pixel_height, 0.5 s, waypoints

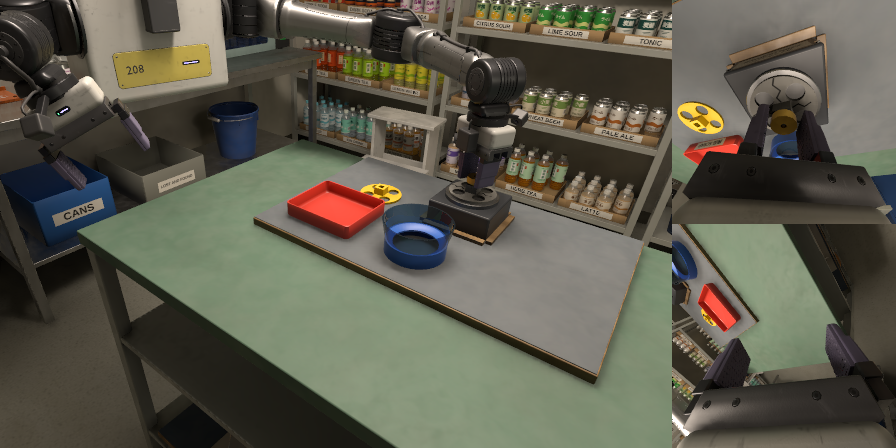R -318 265 611, 43 90 10, -82 44 -37, 94. L 268 354 776, 0 100 0, 43 0 -90, 37. Base. Camera 468, 1 51 86, 100 -2 0

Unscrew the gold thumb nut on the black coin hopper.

R109158203 L475174114500598500500 B500500500
